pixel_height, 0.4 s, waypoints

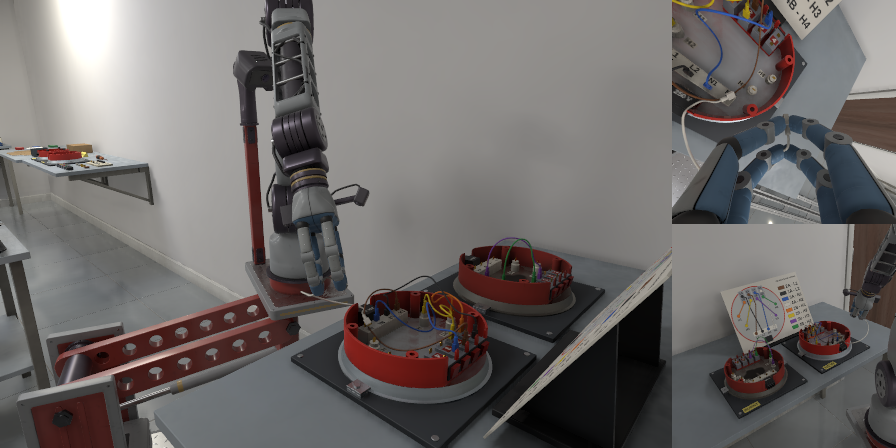R -17 269 624, 18 85 -49, -11 -48 -87, 0, tips 19 -4 145, 18 10 148, -18 4 147, -18 -5 147. Base. Camera 414, -1 27 96, 100 2 0

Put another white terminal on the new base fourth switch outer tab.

R372279160489464543500t500528482i500454465m500457465r500542466 B500500500
